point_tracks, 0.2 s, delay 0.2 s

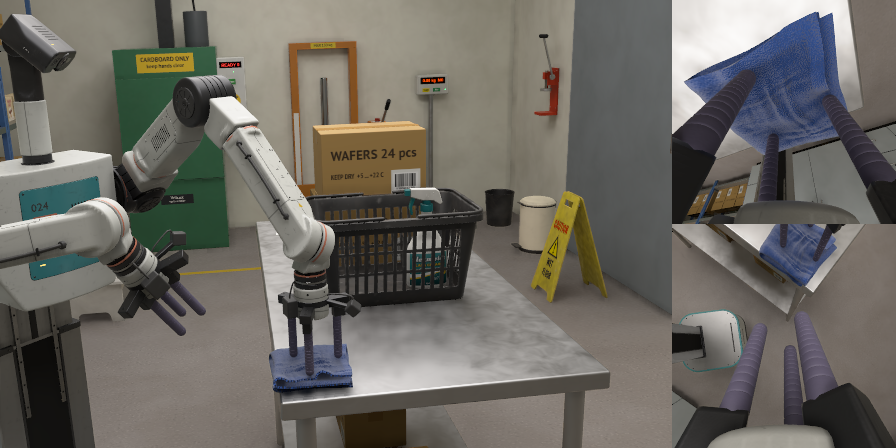R -266 166 1298, 47 66 58, 87 -46 -18, 40. L -44 269 1464, 3 96 26, -12 26 -96, 90. Camera 668, -3 -97 -25
0: (143.8, 274.3, 1.228)
1: (172.1, 323.3, 1.303)
2: (199.9, 308.6, 1.293)
10: (310.4, 300.9, 1.433)
11: (308.7, 369.3, 1.412)
12: (316.7, 345.3, 1.516)

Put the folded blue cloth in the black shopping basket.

0: (143.6, 274.0, 1.228)
1: (171.9, 323.1, 1.304)
2: (199.7, 308.4, 1.293)
10: (310.7, 309.2, 1.438)
11: (309.2, 377.4, 1.416)
12: (317.1, 353.0, 1.521)
